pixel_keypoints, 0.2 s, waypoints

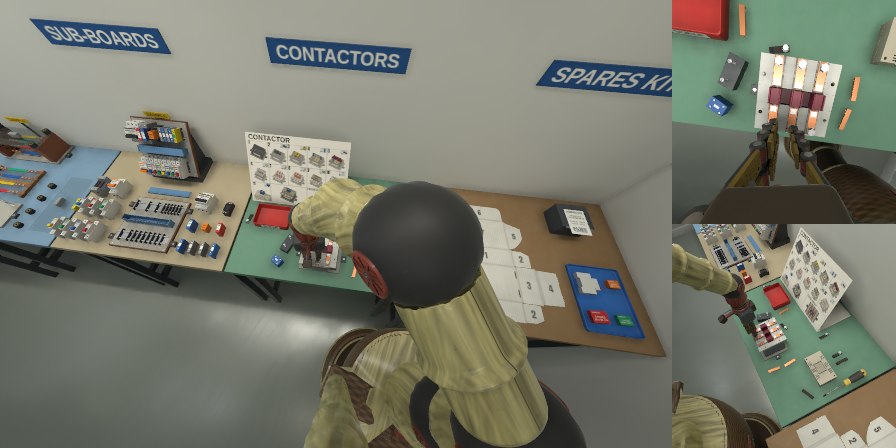R -80 116 851, -1 47 88, 100 -4 3, 18. Camera 933, 0 -47 -88

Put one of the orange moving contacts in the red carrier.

R487529496478554488499543504
